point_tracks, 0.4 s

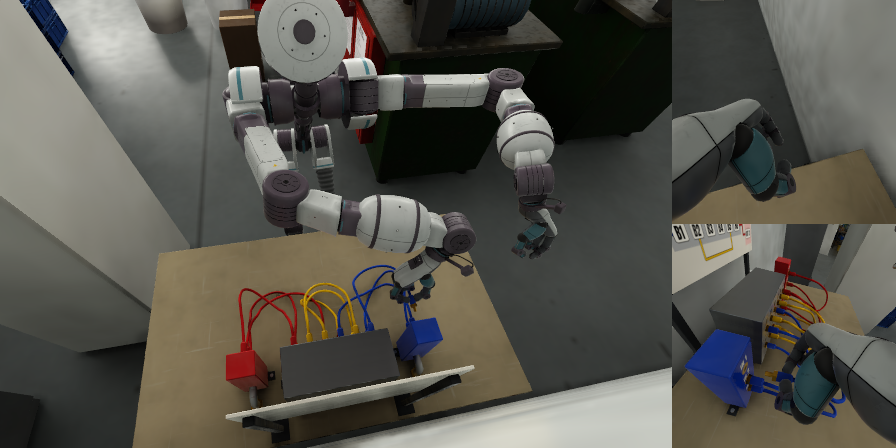R 218 223 942, 12 79 60, -99 12 4, 2, tips 24 41 133, 27 70 135, 9 56 79. L 572 101 973, -29 89 36, -88 -10 -46, 16, tips 24 -33 133, 25 -84 135, 9 -54 93. Base. Camera 1069, 3 -56 -83
0: (410.3, 270.7, 0.870)
1: (413.2, 298.9, 0.942)
2: (405.7, 299.7, 0.943)
3: (0.024, 0.041, 0.133)
4: (0.027, 0.070, 0.135)
5: (0.009, 0.056, 0.079)
10: (544.8, 221.2, 0.931)
11: (520.4, 256.2, 0.965)
12: (527.6, 256.8, 0.982)
13: (0.024, -0.033, 0.133)
14: (0.025, -0.084, 0.135)
15: (0.009, -0.054, 0.093)
base: (0.000, 0.000, 0.000)

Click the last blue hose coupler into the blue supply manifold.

0: (413.1, 279.2, 0.859)
1: (416.2, 308.9, 0.925)
2: (409.3, 309.8, 0.926)
3: (0.027, 0.060, 0.123)
4: (0.031, 0.052, 0.124)
10: (544.7, 221.2, 0.931)
11: (520.3, 256.1, 0.965)
12: (527.6, 256.8, 0.982)
13: (0.024, -0.033, 0.134)
